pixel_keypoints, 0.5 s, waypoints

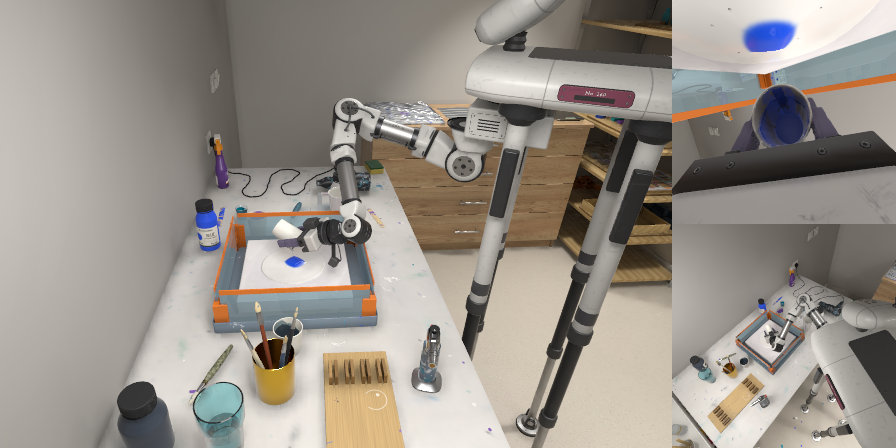R -137 38 1256, -85 11 51, -41 48 -78, 57. Base. Camera 797, 1 -87 -50

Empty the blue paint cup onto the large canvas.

R476497498455513504442528508 B500500500
